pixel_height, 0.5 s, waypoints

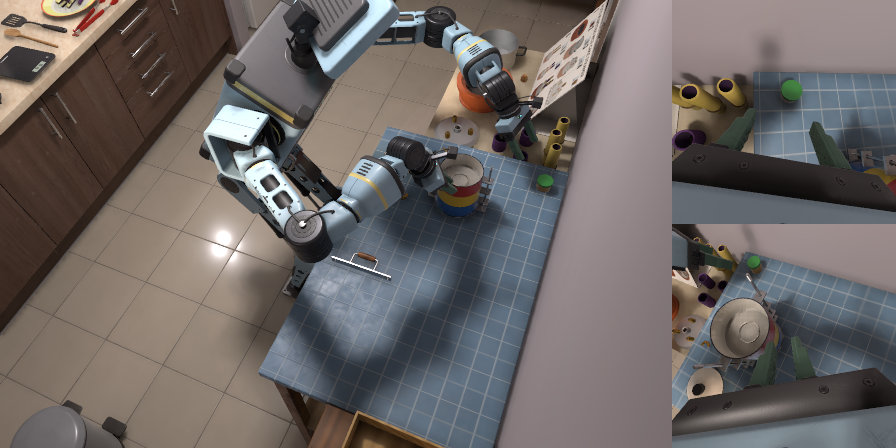R 202 1173 918, 58 81 12, 20 0 -98, 22. L 454 1259 1114, 45 82 -36, -62 0 -79, 75. Base. Camera 1376, -7 82 57, 100 9 0

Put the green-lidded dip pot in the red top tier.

R415204206501503497500 L543172064501486500500 B500500500
